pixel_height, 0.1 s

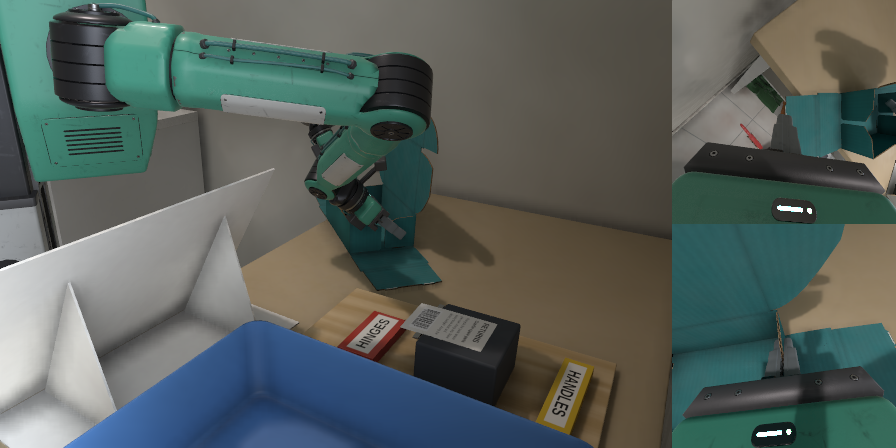R 136 468 1099, 74 65 19, 24 0 -97, 2. L 24 466 1500, 47 79 -40, 0 -45 -89, 0. Base. Camera 511, 0 38 93, 100 0 0

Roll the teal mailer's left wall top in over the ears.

R398232041500500499498 L343175044500500500501 B500500500
